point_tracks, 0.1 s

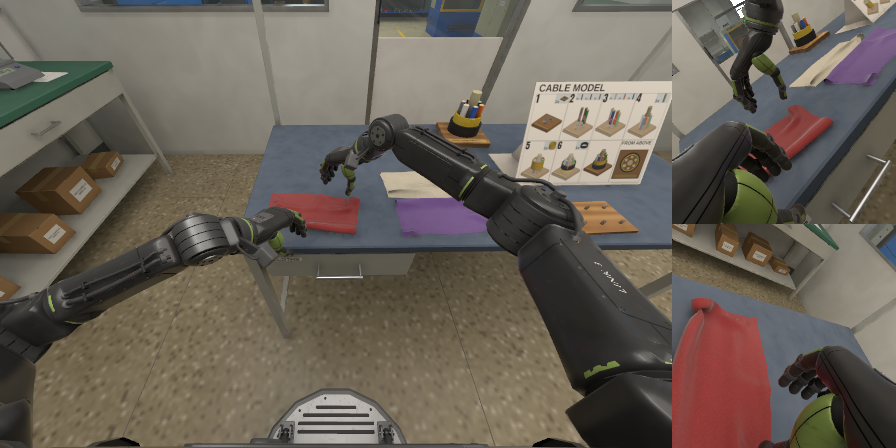R 4 -108 682, -6 63 78, -80 -50 34, 58, tips 15 10 124, 21 84 126, 4 84 125, -13 85 122, -28 86 109. L -94 43 565, 27 51 81, -42 82 -38, 38, tips 15 -22 124, 21 -74 126, 4 -76 125, -12 -75 122, -28 -77 109. Base. Head 0 48. Camera 1319, 0 -67 -74
0: (339.5, 146.6, 0.589)
1: (347.7, 190.5, 0.669)
2: (325.3, 178.0, 0.696)
3: (0.015, 0.010, 0.124)
4: (0.021, 0.084, 0.126)
5: (0.004, 0.084, 0.125)
6: (-0.013, 0.085, 0.122)
7: (-0.028, 0.086, 0.109)
10: (268.6, 212.9, 0.467)
11: (288.0, 252.4, 0.554)
12: (300.2, 231.0, 0.576)
13: (0.015, -0.022, 0.124)
14: (0.021, -0.074, 0.126)
15: (0.004, -0.076, 0.125)
16: (-0.012, -0.075, 0.122)
17: (-0.028, -0.077, 0.109)
base: (0.000, 0.000, 0.000)
head: (0.001, 0.837)

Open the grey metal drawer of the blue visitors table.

0: (333.2, 148.8, 0.588)
1: (343.2, 191.9, 0.669)
2: (319.2, 181.4, 0.691)
3: (0.015, 0.011, 0.124)
6: (-0.013, 0.084, 0.122)
10: (281.8, 226.3, 0.459)
11: (302.4, 260.9, 0.549)
12: (310.5, 239.2, 0.570)
13: (0.015, -0.023, 0.124)
14: (0.021, -0.072, 0.126)
15: (0.004, -0.073, 0.125)
16: (-0.012, -0.073, 0.122)
17: (-0.028, -0.075, 0.109)
